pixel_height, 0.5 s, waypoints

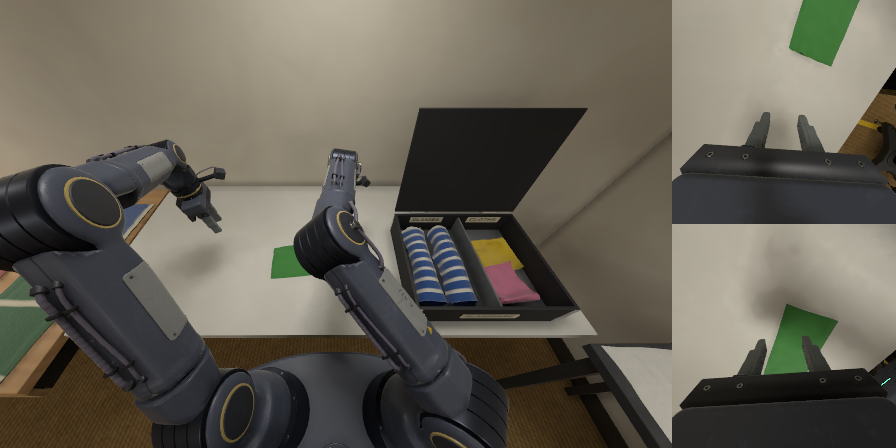R -3 564 504, -10 99 -5, 50 1 -87, 51. L -356 503 442, 14 99 0, 35 -5 -94, 39. Base. Head 0 49. Camera 686, 0 75 66, 100 0 0

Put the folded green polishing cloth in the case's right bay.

R326231104504458498506 L216222182 B500500500 E499500
